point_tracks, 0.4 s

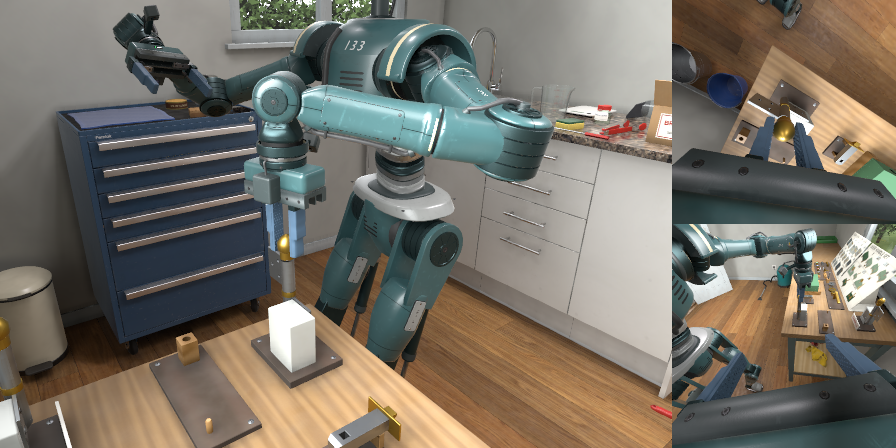R -303 -266 982, 62 68 -40, -64 14 -76, 110. L -71 30 725, 0 92 39, 80 23 -55, 27. Base. Camera 479, 0 -92 -38
0: (151.2, 53.8, 1.030)
1: (207.7, 89.2, 1.031)
2: (149.4, 84.7, 0.933)
10: (282.5, 163.2, 0.679)
11: (298.2, 247.8, 0.712)
12: (273.8, 239.5, 0.738)
base: (0.000, 0.000, 0.000)

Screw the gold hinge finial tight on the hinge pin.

0: (151.0, 53.7, 1.030)
1: (207.5, 89.1, 1.030)
2: (149.3, 84.6, 0.932)
10: (282.6, 163.1, 0.679)
11: (285.2, 252.2, 0.699)
12: (286.3, 235.5, 0.752)
